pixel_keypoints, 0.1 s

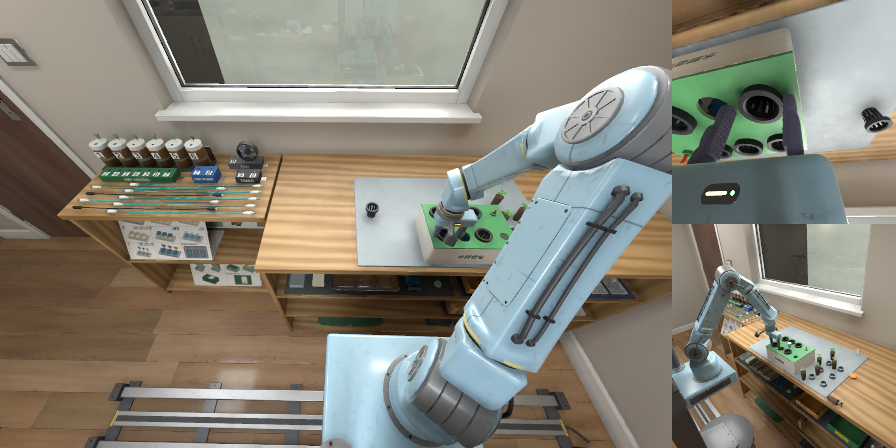R 309 27 725, -1 64 77, -100 -1 0, 58. Base. Camera 698, 0 -63 -78

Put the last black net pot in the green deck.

R614471500 B500500500
